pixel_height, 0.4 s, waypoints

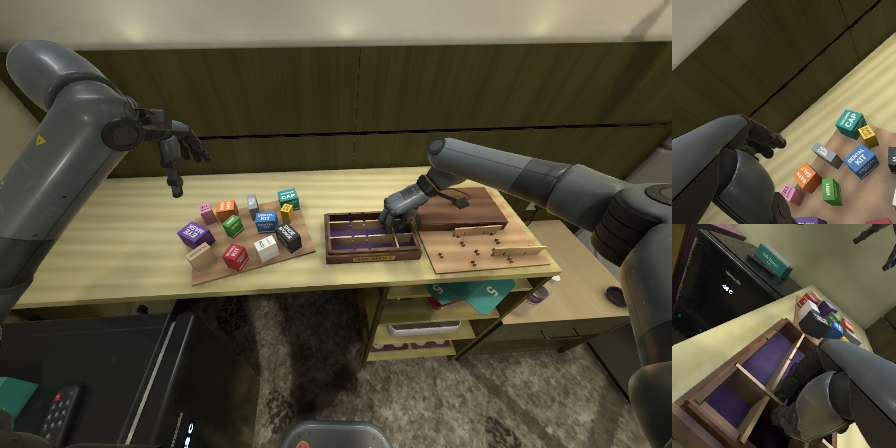R 162 519 470, -12 99 -3, -97 -12 -19, 0, tips 17 41 123, 24 56 124, 6 54 124, -14 43 56. L -296 293 421, 0 100 0, -2 0 -100, 96, tips 17 13 122, 29 -106 123, 6 -107 125, -18 -107 121. Base. Camera 560, 0 73 69, 100 0 0

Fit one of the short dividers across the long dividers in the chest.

R392228041500500500502t500497500i500503500m500503500r500500500 L189171267 B500500500
